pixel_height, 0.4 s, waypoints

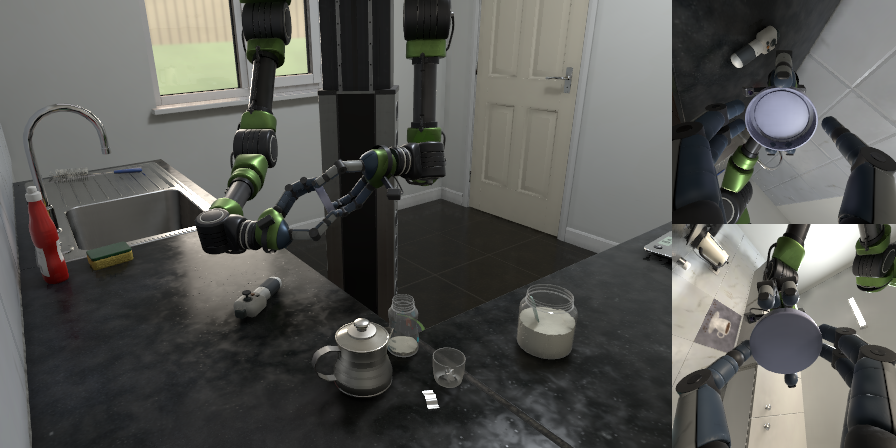R -40 318 943, 88 -44 20, -42 -52 74, 68, tips 0 -41 145, 12 44 147, -12 43 146. L -29 309 945, -88 43 -19, -24 -76 -60, 85, tips 0 52 146, 12 -51 146, -12 -51 146. Camera 516, -1 36 93, 100 4 0

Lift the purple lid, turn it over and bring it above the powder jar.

R319203191492500509485t500535490i500470494m500470494 L344188218500500500533t500516500i500484500m500484500
